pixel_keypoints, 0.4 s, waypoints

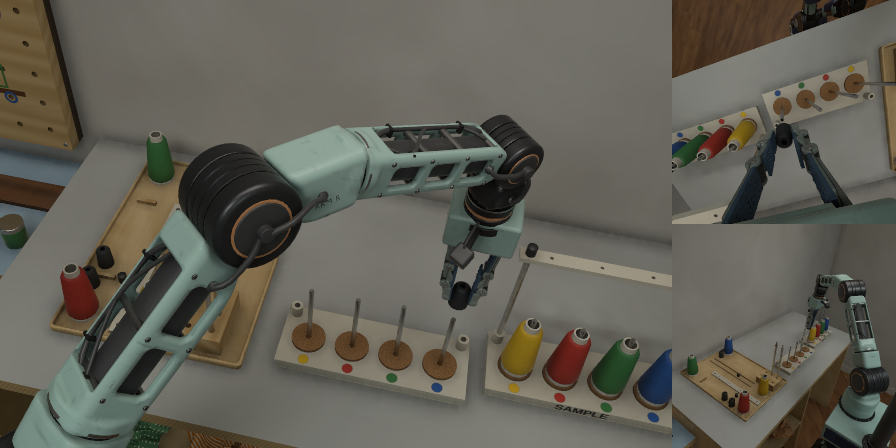R 188 96 1051, -5 65 76, -97 -22 13, 27. Base. Camera 1028, 6 -69 -72

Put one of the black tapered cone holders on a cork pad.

R626588556619657553606653550 B500500500
